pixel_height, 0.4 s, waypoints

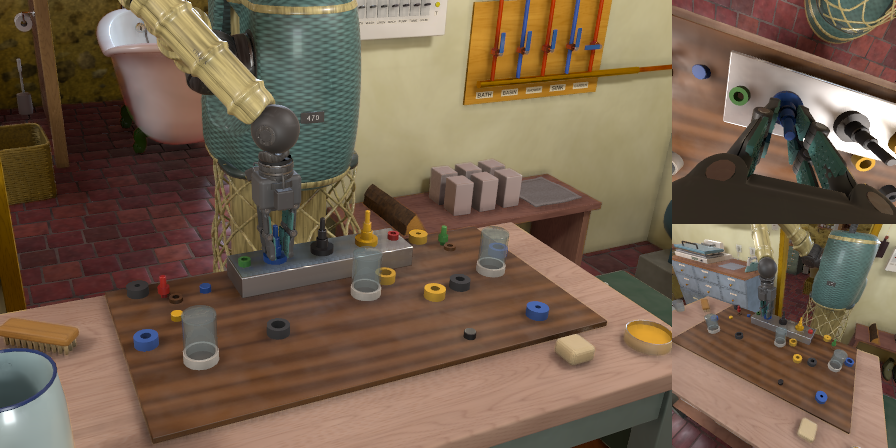R -93 639 1265, 1 100 0, 91 -1 41, 22. Camera 731, 1 42 91, 100 -3 0

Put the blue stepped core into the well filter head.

R276254071500500500488
